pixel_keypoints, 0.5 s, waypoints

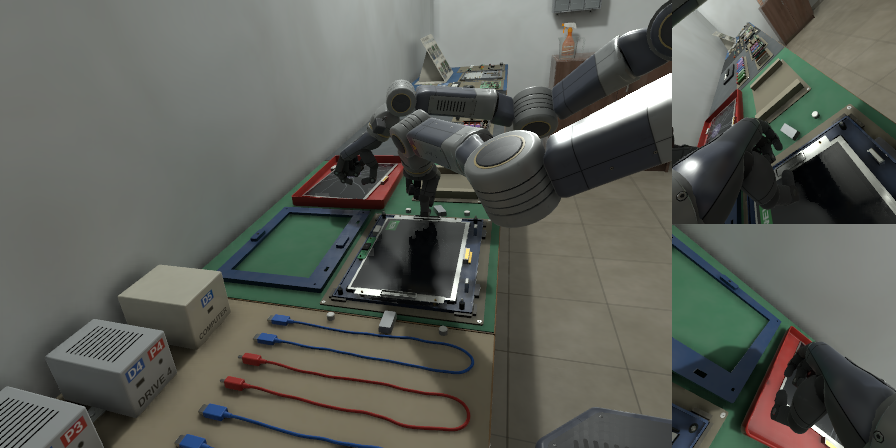R 54 -96 1109, 10 90 42, -94 -5 34, 11, tips 17 29 106, 17 65 108, 6 44 74, -10 40 66, -21 39 60. L 206 -27 994, 6 90 44, -33 43 -84, 19, tips 17 -23 106, 17 -70 108, 6 -43 74, -10 -40 66, -21 -39 59. Base. Camera 444, -10 -90 -42

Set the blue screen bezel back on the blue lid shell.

R517371499528442498513441500t500501499i500500500m500500500r500500500l500500500 L592391492589473495592464490t500496500i500505500m500500500r500500500l500500499 B500500500
